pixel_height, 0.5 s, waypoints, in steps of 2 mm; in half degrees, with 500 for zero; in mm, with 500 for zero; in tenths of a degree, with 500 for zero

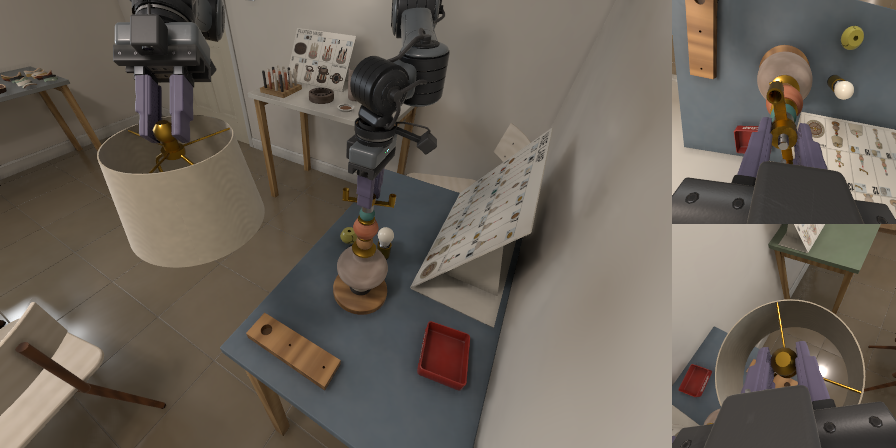R -209 168 349, 4 69 -72, -100 -1 -6, 26. L 66 364 471, 0 100 0, 51 0 86, 26. Base. Camera 1428, 0 68 73, 100 0 0

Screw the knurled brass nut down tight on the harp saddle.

R164129630500500500489 L368196532500577500486 B500500500
